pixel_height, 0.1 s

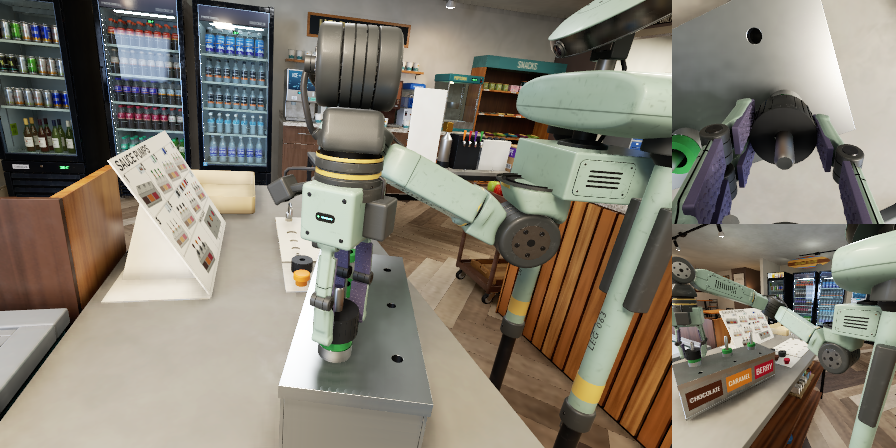R 18 225 344, 0 100 -1, -45 -1 -90, 46. Base. Camera 397, 3 34 94, 100 -8 0

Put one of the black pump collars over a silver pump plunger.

R334313172501500500491 B500500500
